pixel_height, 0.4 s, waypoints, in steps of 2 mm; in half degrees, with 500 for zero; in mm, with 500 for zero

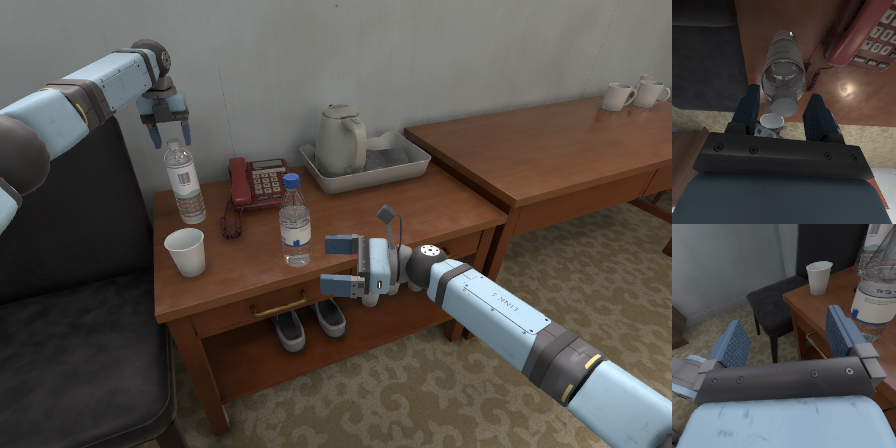R -11 431 480, -100 0 5, 5 0 100, 94. L -382 329 798, 0 100 0, 96 0 29, 55. Camera 1115, 0 58 81, 100 0 0

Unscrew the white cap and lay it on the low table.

L172138393500500500469
